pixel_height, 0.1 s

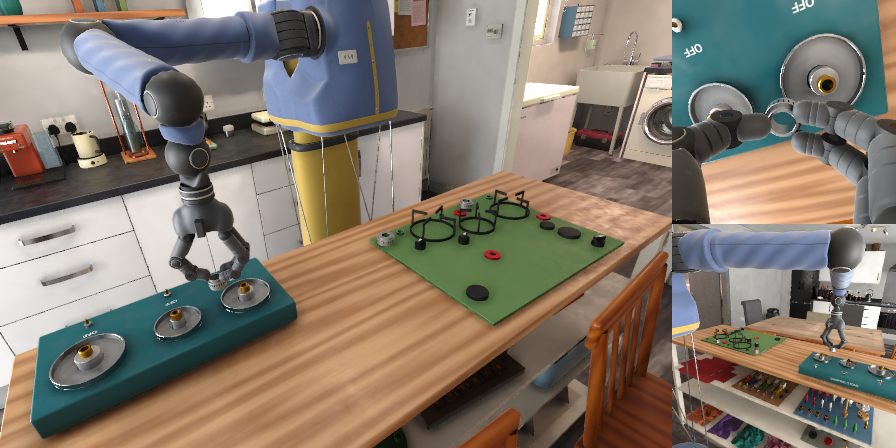R -282 444 637, -3 100 0, 98 3 18, 18, tips 0 -23 159, 15 17 160, -15 18 161. Base. Camera 584, -3 47 88, 100 7 0

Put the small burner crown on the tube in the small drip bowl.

R190286136500495501485t500507496i500495498m500493497 B500500500
